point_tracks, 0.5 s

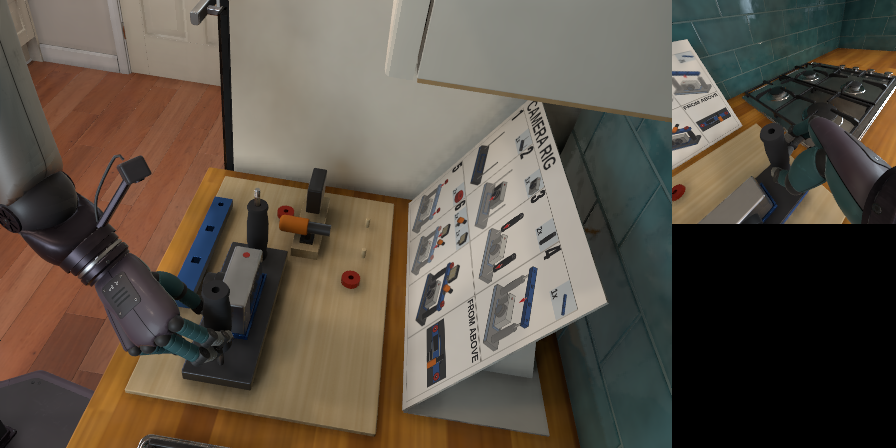R -144 122 638, 55 40 74, 39 66 -64, 23, tips 15 27 124, 23 65 125, 6 65 125, -10 42 56, -22 42 51. Camera 643, 10 -73 -68
0: (129.4, 295.9, 0.549)
1: (209.0, 312.2, 0.651)
2: (217.8, 340.4, 0.624)
3: (0.015, 0.027, 0.124)
4: (0.023, 0.065, 0.125)
5: (0.006, 0.065, 0.125)
6: (-0.010, 0.042, 0.056)
7: (-0.022, 0.042, 0.051)

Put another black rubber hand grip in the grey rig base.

0: (135.6, 322.3, 0.580)
1: (212.2, 338.7, 0.677)
2: (217.7, 356.8, 0.659)
3: (0.018, 0.054, 0.114)
4: (0.021, 0.050, 0.120)
5: (0.006, 0.051, 0.119)
6: (-0.010, 0.041, 0.057)
7: (-0.021, 0.041, 0.051)
